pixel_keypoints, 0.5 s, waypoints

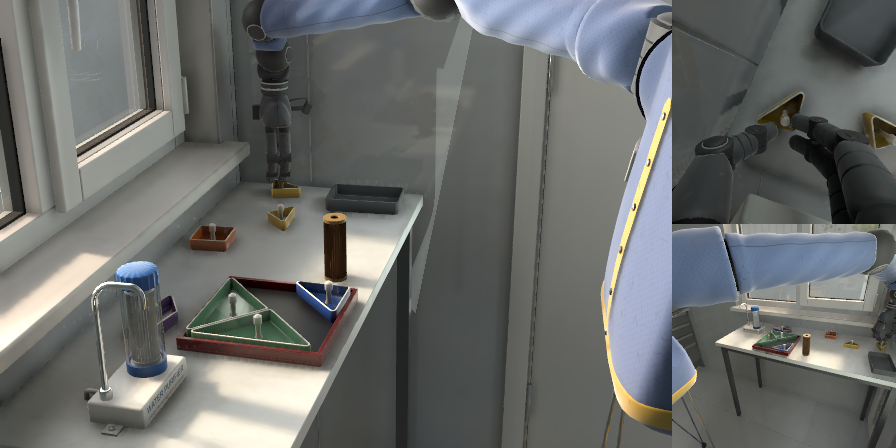R -135 -119 2144, 0 94 34, 18 34 -92, 15, tips 0 -20 176, 15 18 178, -15 18 178. Base. Camera 746, -2 -93 -37

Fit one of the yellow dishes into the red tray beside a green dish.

R439347501439422499441427503t500502500i500495499m500493500 B500500500
